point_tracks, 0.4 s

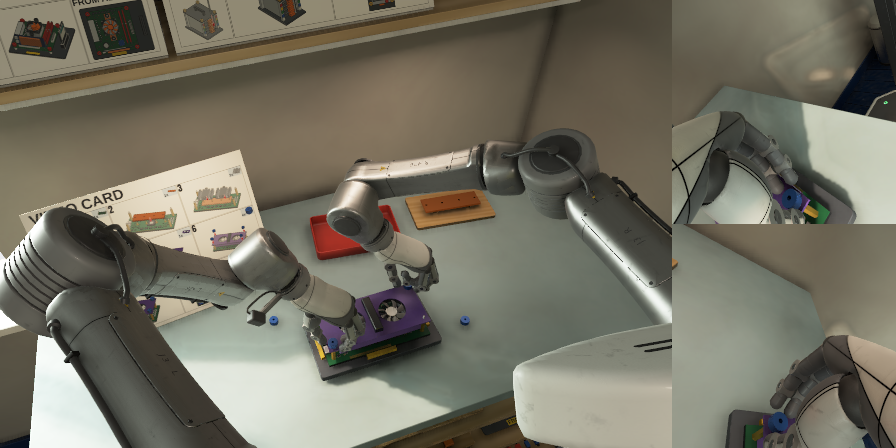R 143 116 1038, 3 70 71, 99 8 -11, 23, tips 15 31 134, 26 70 136, 7 71 135, -11 44 71. L -5 212 950, 4 68 73, -99 -7 12, 23, tips 15 -31 135, 26 -70 135, 7 -71 135, -11 -44 71. Base. Camera 1734, -3 -70 -72
0: (411.3, 240.5, 0.952)
1: (395.8, 280.1, 1.040)
2: (417.6, 282.0, 1.035)
3: (0.015, 0.031, 0.134)
4: (0.026, 0.070, 0.136)
5: (0.007, 0.071, 0.135)
6: (-0.011, 0.044, 0.071)
10: (329.0, 301.6, 0.862)
11: (320.4, 338.1, 0.952)
12: (343.9, 340.5, 0.947)
13: (0.015, -0.031, 0.135)
14: (0.026, -0.070, 0.135)
15: (0.007, -0.071, 0.135)
16: (-0.011, -0.044, 0.071)
base: (0.000, 0.000, 0.000)

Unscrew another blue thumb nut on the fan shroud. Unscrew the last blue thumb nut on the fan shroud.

0: (410.9, 239.9, 0.954)
1: (400.4, 277.1, 1.047)
2: (413.0, 284.0, 1.033)
3: (0.016, 0.041, 0.132)
4: (0.025, 0.062, 0.134)
5: (0.007, 0.064, 0.134)
10: (328.6, 300.9, 0.865)
11: (324.8, 335.4, 0.958)
12: (337.5, 343.8, 0.945)
13: (0.017, -0.040, 0.134)
14: (0.025, -0.064, 0.135)
15: (0.007, -0.064, 0.135)
base: (0.000, 0.000, 0.001)
